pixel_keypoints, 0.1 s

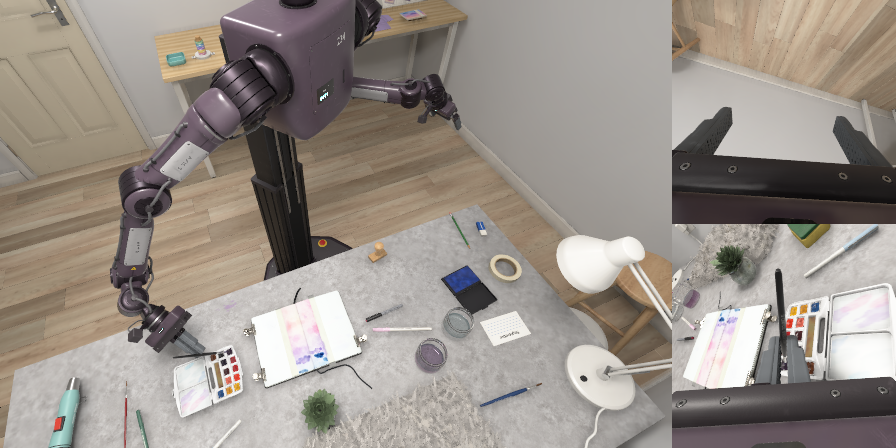R -366 336 912, 73 66 16, -68 73 8, 6. L 419 -398 1310, 48 25 84, -61 -60 52, 110. Base. Camera 1776, -1 -61 -79

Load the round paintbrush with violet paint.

R327641484365680484361687483 L601317500
